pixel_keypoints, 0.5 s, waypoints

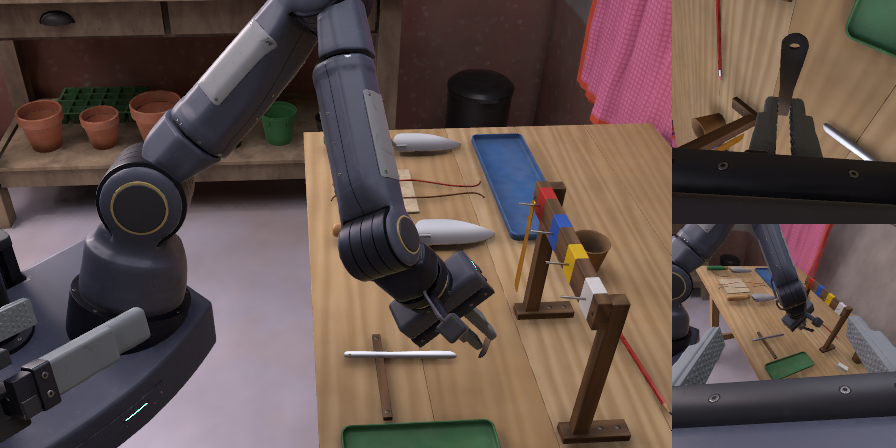R -178 66 490, 54 -31 78, 82 -1 -57, 110. L 181 138 926, 60 52 60, -76 62 22, 10. Camera 773, 0 -80 -60

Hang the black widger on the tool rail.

R099786500177637500298657500 L600563497648653481653632497
